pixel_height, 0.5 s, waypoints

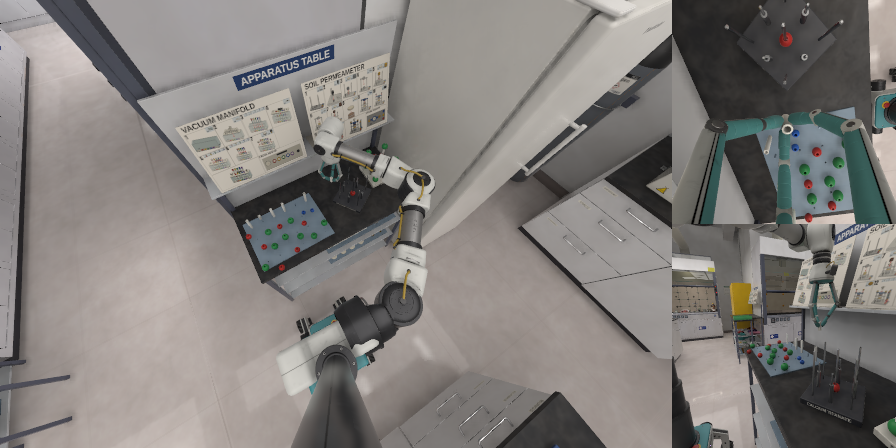R -24 881 681, -2 100 4, -23 3 -97, 8, tips 0 -7 199, 11 7 199, -10 6 199. Base. Camera 1110, 0 90 44, 100 0 0

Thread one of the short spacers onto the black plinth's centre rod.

R352172220499514499492t500507498i486493495m512494495 B500500500
